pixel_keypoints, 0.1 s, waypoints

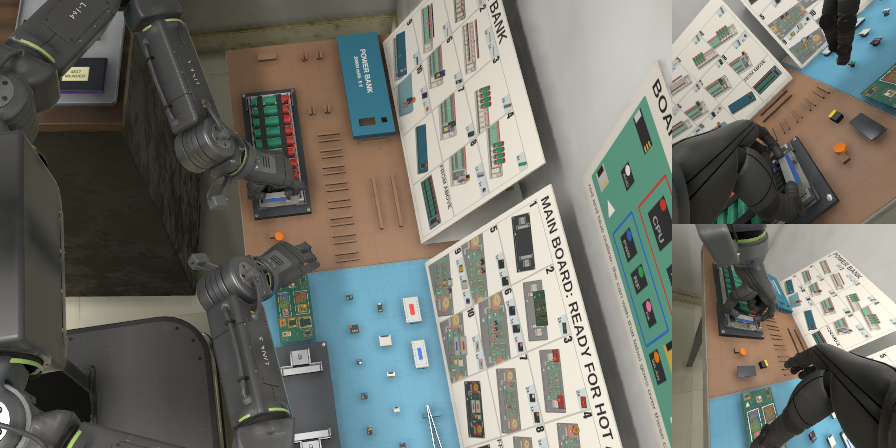R -89 81 1278, -1 40 92, 65 -69 31, 81, tips 13 -10 103, 18 89 104, 3 90 105, -10 90 102, -24 88 86. L -102 -48 1388, -1 40 91, -99 12 -6, 19, tips 14 -16 91, 14 -60 92, 6 -37 58, -8 -35 51, -18 -33 46. Base. Camera 2140, 1 -40 -92

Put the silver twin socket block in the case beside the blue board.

R440533500422610500464541500t500500500i500500500m500500500r500500500l500500500 L435407501429459501449455501t500498499i500503499m500500501r500500500l500500500 B500500500
